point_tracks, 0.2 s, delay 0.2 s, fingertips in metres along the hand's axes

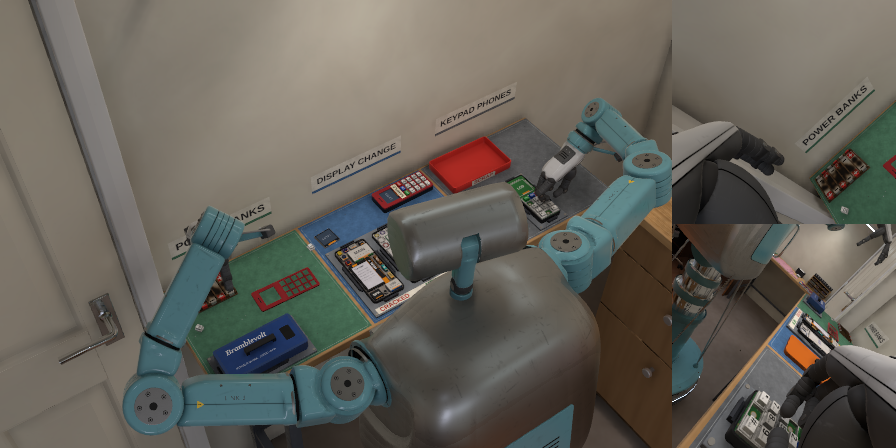R 501 -59 2060, -9 74 67, -85 29 -43, 5, tips 18 33 106, 19 62 108, 6 43 73. L -223 73 1598, 4 67 74, 53 61 -58, 96, tips 15 12 123, 21 -106 124, 4 -106 125. Base. Camera 1551, -4 -67 -74
0: (562.1, 157.6, 1.980)
1: (552.5, 196.4, 2.066)
2: (544.6, 199.3, 2.055)
3 thumb: (0.018, 0.033, 0.106)
4 index: (0.019, 0.062, 0.108)
5 middle: (0.006, 0.043, 0.073)
10: (202.7, 218.9, 1.509)
11: (227.5, 284.0, 1.565)
12: (198.6, 243.1, 1.632)
13 thumb: (0.015, 0.012, 0.123)
14 index: (0.021, -0.106, 0.124)
15 middle: (0.004, -0.106, 0.125)
base: (0.000, 0.000, 0.000)

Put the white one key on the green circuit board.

0: (562.7, 154.7, 1.973)
1: (552.9, 193.8, 2.059)
2: (545.2, 196.6, 2.048)
4 index: (0.018, 0.061, 0.107)
5 middle: (0.006, 0.043, 0.074)
10: (202.7, 219.0, 1.509)
11: (227.4, 284.0, 1.565)
12: (198.5, 243.2, 1.632)
